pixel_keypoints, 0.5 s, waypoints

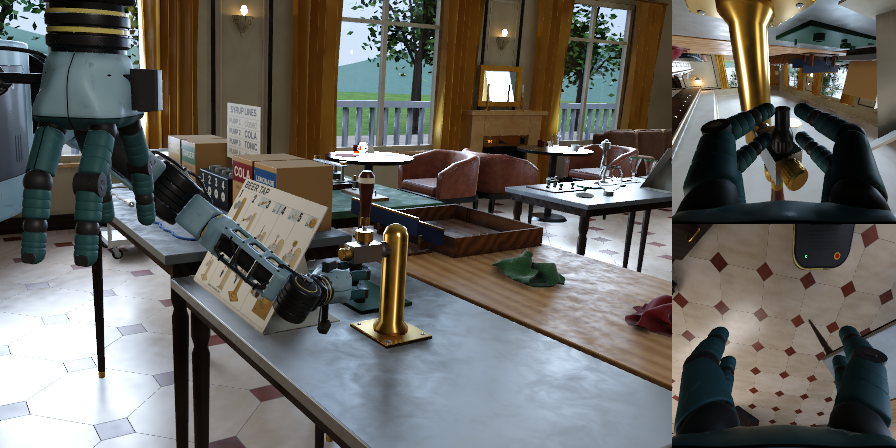R -190 1 532, -4 98 22, 5 -22 98, 112, tips 19 -66 131, 19 66 131, -19 66 131, -19 -66 131. L 35 107 1372, 47 -10 88, -88 -14 45, 19, tips 19 18 129, 19 -17 129, -19 -21 130, -19 21 131. Base. Camera 544, 4 -98 -22

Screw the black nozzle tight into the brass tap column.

R256270501225532501292477501i500500500 L484591507509573504526580499t500501500i500499500m500501500r500501500 B500500500
